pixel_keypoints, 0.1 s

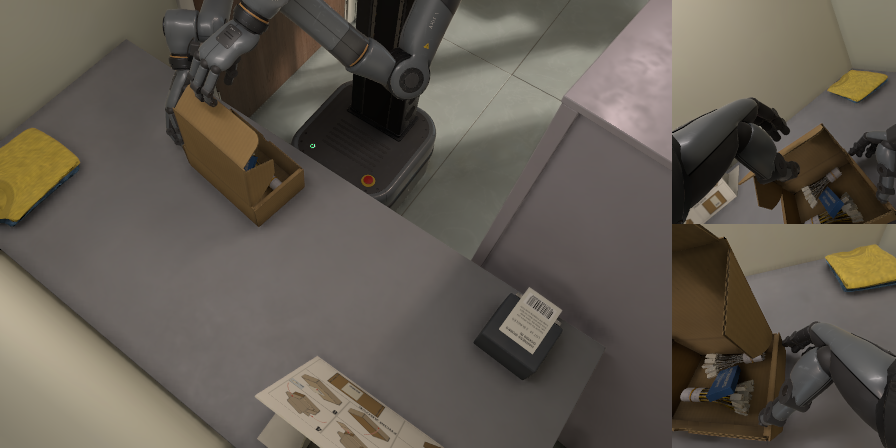R -306 -221 1308, 55 70 46, -79 61 2, 96, tips 17 -13 121, 29 104 124, 6 107 125, -18 107 121. L -231 -266 1087, -20 55 81, 68 -52 52, 44, tips 16 -16 123, 26 -77 125, 6 -77 125, -15 -77 121. Base. Camera 1146, 1 -45 -89

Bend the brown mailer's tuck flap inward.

R334295507386338509349379507t489507500i501502499m500500500r500500499 L364235489384291494358316502t500500500i500500500m500500500r500500500
